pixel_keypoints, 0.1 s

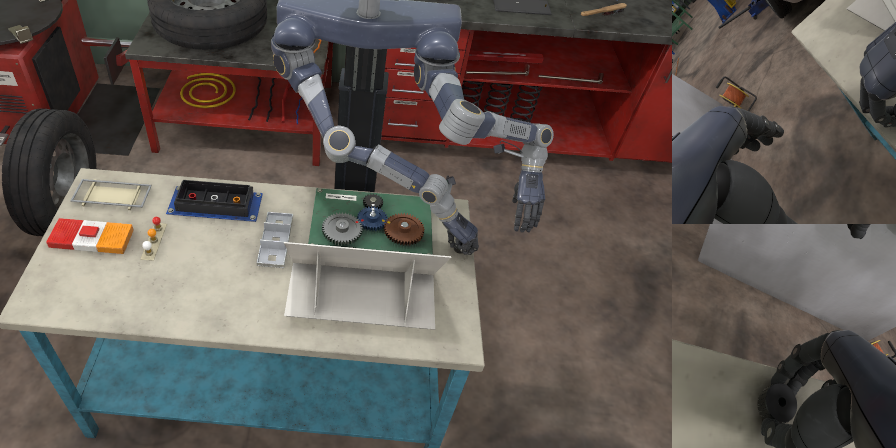R 381 69 1865, -4 68 73, 91 33 -26, 27, tips 16 26 124, 24 69 125, 6 67 125, -10 40 63, -21 39 57. L 539 -31 1806, -4 68 73, 11 -72 68, 96, tips 15 12 123, 21 -106 124, 4 -106 125, -13 -107 122, -28 -104 102. Base. Camera 1416, 4 -68 -73

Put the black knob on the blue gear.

R629491500617529499627534501t502525492i498487496m500487495r500500497l501500498 L689439500 B500500500
